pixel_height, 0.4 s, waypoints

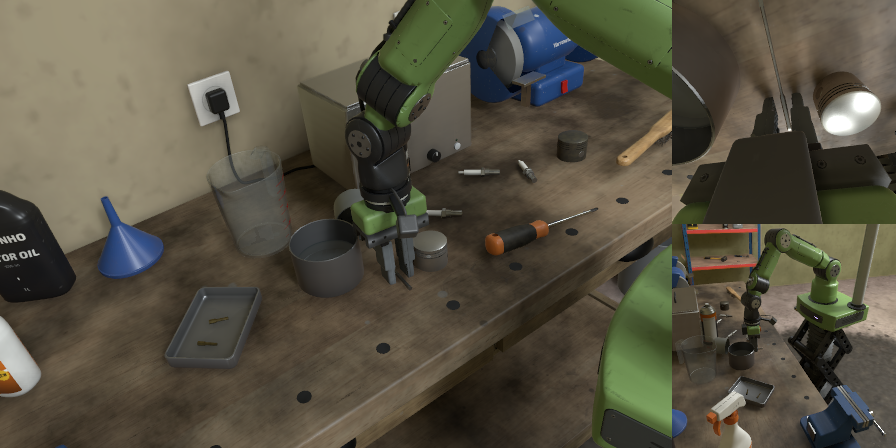R 9 538 634, 2 100 -3, 92 0 40, 19. Camera 551, -9 57 82, 99 15 0

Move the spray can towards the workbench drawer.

R396253042502500501532
